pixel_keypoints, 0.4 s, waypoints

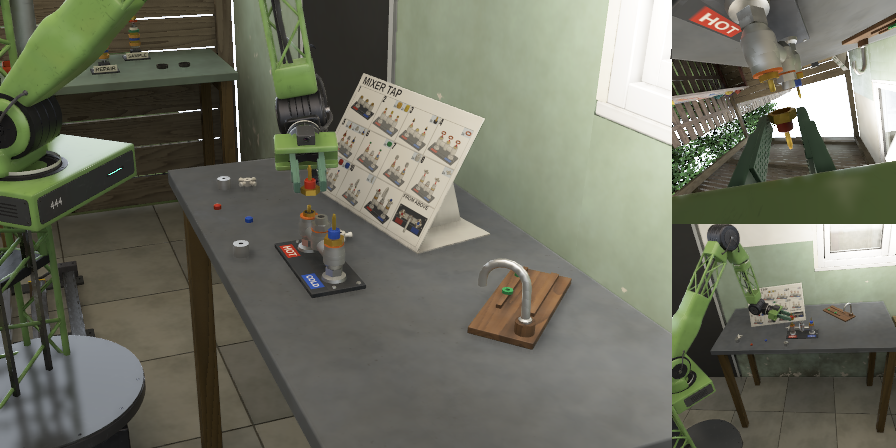R -43 -61 1370, 9 61 -79, 100 -6 7, 32. Base. Camera 616, 0 -92 -40

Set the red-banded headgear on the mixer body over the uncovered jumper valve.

R468400506460456506484455506 B500500500
